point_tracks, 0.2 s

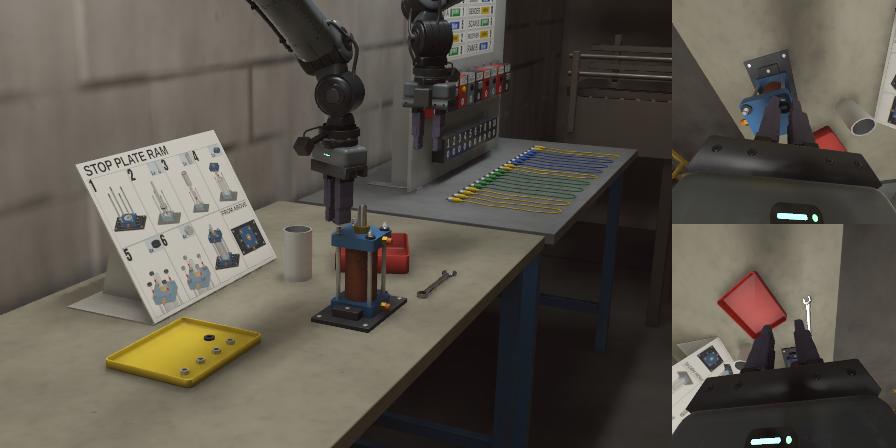R 184 -162 1768, -1 97 26, 89 12 -43, 30. L 4 -15 1507, -1 96 27, -62 -22 76, 16. Base. Camera 564, 1 -96 -26
0: (428.8, 82.6, 1.737)
1: (415.0, 141.6, 1.779)
2: (438.4, 143.8, 1.758)
10: (338.1, 145.0, 1.475)
11: (330.6, 211.8, 1.521)
12: (343.6, 216.3, 1.494)
base: (0.000, 0.000, 0.000)

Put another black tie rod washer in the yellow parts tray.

0: (428.8, 82.8, 1.737)
1: (415.0, 141.8, 1.779)
2: (438.4, 143.9, 1.758)
10: (329.6, 139.9, 1.463)
11: (323.4, 207.9, 1.506)
12: (335.3, 211.6, 1.483)
